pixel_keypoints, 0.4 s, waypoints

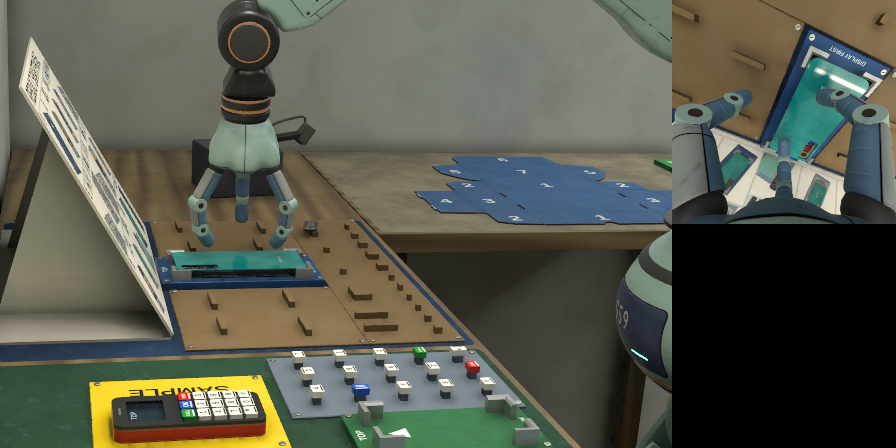R -120 5 1426, -6 91 40, 8 40 -91, 81, tips 0 -48 147, 42 24 147, -42 24 147. Base. Camera 435, 6 -96 -26

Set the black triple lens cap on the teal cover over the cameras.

R431358552448479531418500560t500515487i483490486m517490486
